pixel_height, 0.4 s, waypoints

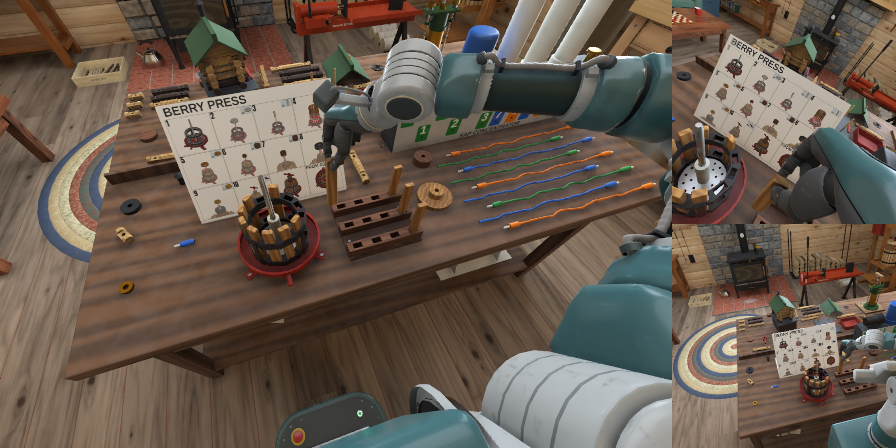R -9 367 409, -22 97 -10, -42 0 91, 1, tips 15 36 124, 16 58 125, 6 45 63, -10 42 57, -22 41 51. Base. Camera 631, 0 82 58, 100 0 0

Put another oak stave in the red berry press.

R250133314500488500499t501508498i501492497r500500500l500500500 B500500500
